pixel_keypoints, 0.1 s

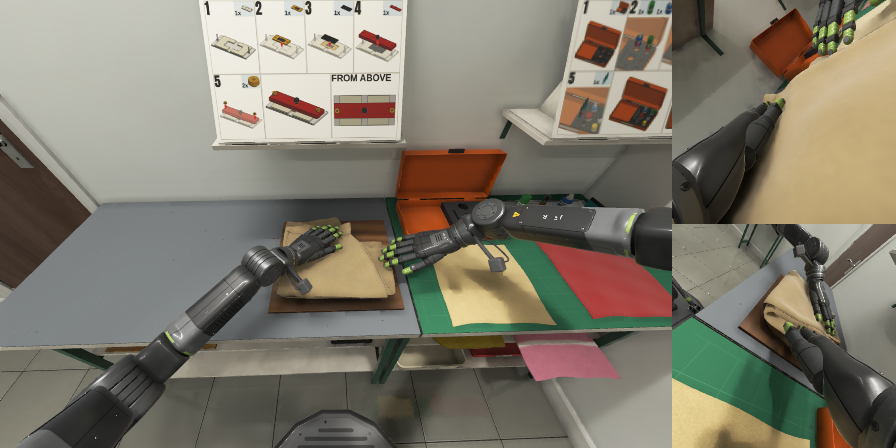R 226 121 658, -7 65 75, -100 -7 -3, 29, tips 55 104 74, 27 143 97, 5 153 102, -18 145 97, -40 123 85. L -45 109 724, 23 46 86, -59 77 -26, 30, tips 56 -104 75, 26 -144 96, 4 -154 101, -18 -145 97, -40 -123 85. Base. Head 0 41. Camera 581, 0 -71 -70

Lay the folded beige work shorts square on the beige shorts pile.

R596530516587568513572568514t501500500i500500500m500500500r500500500l500500500 L472531507480563505488547503t500500500i499502502m500504505r500503504l500500500 B500500500 E501500
